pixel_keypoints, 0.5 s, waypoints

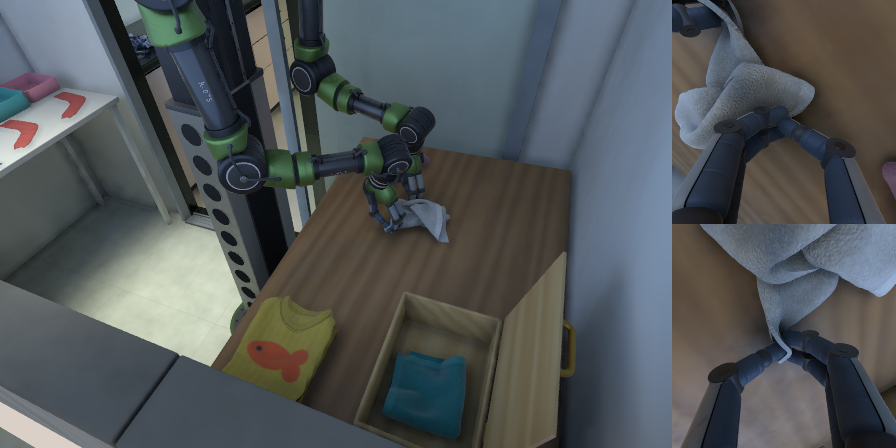R 146 7 1123, 29 80 53, 73 18 -66, 0, tips 0 -6 141, 12 7 144, -12 7 144. L 222 -71 1197, 17 90 41, -25 -36 90, 0, tips 0 2 140, 12 -4 144, -12 -3 143. Base. Camera 813, -7 -72 -69

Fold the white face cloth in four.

Rt500515492i500487494m500487495 L572397492573454500579460487t500516505i500488503m500488503 B500500500
